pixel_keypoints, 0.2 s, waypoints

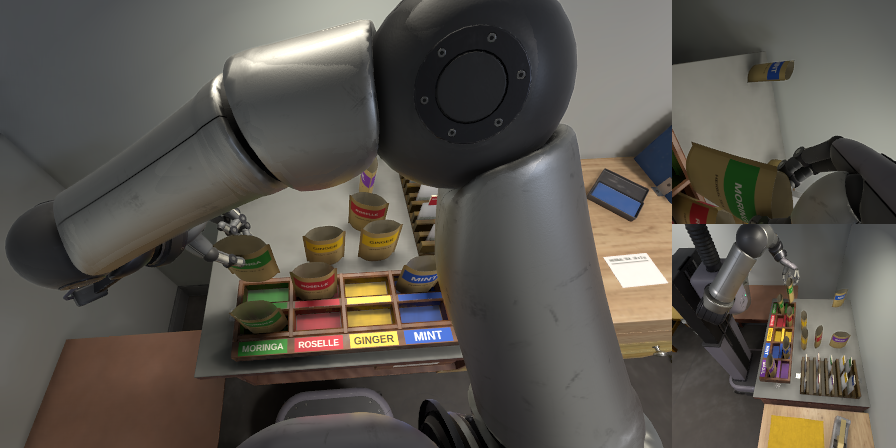R -134 30 428, 53 49 69, -7 -79 61, 28, tips 13 16 104, 19 58 105, 5 56 106, -8 35 50. Base. Head -4 57. Camera 589, 0 -54 -84

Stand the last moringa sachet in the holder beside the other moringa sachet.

R343497610411569603413540577t500507499i500497500m500497499r500500500
